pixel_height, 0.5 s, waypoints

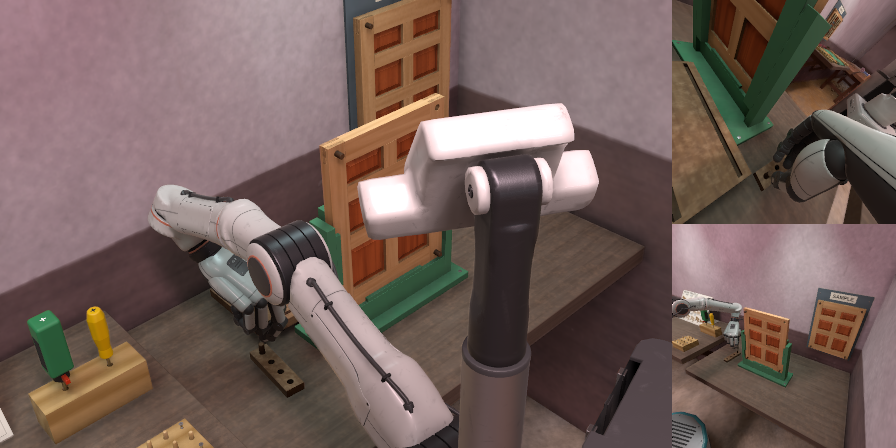R -207 1046 1231, -1 100 3, 91 2 -41, 14, tips 21 49 177, 34 84 178, 9 84 178, -14 57 94, -30 56 84. Base. Camera 1133, -3 55 83, 100 5 0

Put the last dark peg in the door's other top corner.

R259341047497501498499t500500500i500500500m500500500r500500500l500500500 B500500500
